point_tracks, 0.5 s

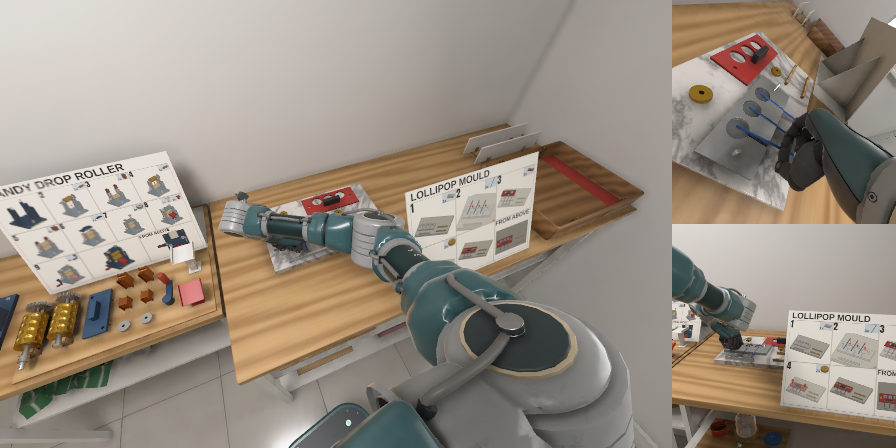R -131 71 788, 1 63 77, 92 -30 23, 0, tips 18 39 106, 19 53 108, 6 44 64, -10 41 58, -22 41 52. Base. Head -34 51. Camera 700, 0 -63 -78
0: (284.7, 221.0, 0.695)
1: (287.9, 247.8, 0.786)
2: (294.3, 245.6, 0.790)
3: (0.018, 0.039, 0.106)
4: (0.019, 0.053, 0.108)
5: (0.006, 0.044, 0.064)
6: (-0.010, 0.041, 0.058)
7: (-0.022, 0.041, 0.052)
base: (0.000, 0.000, 0.000)
head: (-0.595, 0.889)

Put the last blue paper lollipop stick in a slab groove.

0: (285.2, 224.2, 0.705)
1: (288.2, 250.1, 0.796)
2: (294.8, 247.9, 0.801)
3: (0.019, 0.043, 0.104)
4: (0.019, 0.050, 0.106)
5: (0.006, 0.045, 0.064)
6: (-0.010, 0.042, 0.058)
7: (-0.021, 0.040, 0.052)
